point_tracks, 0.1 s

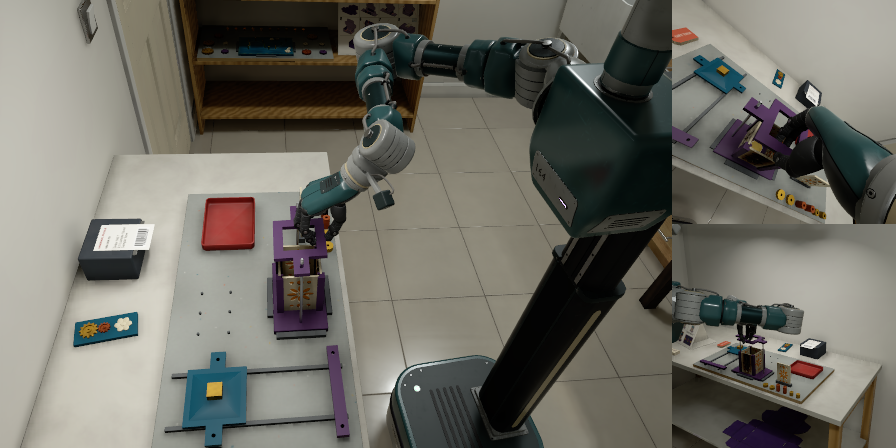R -29 22 963, -6 70 71, -99 3 -11, 13, tips 15 33 124, 24 61 125, 6 61 125, -10 41 57, -22 41 52. Base. Camera 916, 6 -70 -71
0: (322.3, 187.2, 0.878)
1: (328.4, 234.5, 0.965)
2: (311.0, 235.1, 0.962)
3: (0.015, 0.033, 0.124)
4: (0.024, 0.061, 0.125)
5: (0.006, 0.061, 0.125)
6: (-0.010, 0.041, 0.057)
7: (-0.022, 0.041, 0.052)
base: (0.000, 0.000, 0.000)

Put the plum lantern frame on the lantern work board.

0: (322.9, 177.1, 0.861)
1: (325.5, 226.2, 0.948)
2: (314.5, 226.6, 0.946)
3: (0.017, 0.050, 0.118)
4: (0.023, 0.053, 0.123)
5: (0.006, 0.053, 0.122)
7: (-0.021, 0.041, 0.052)
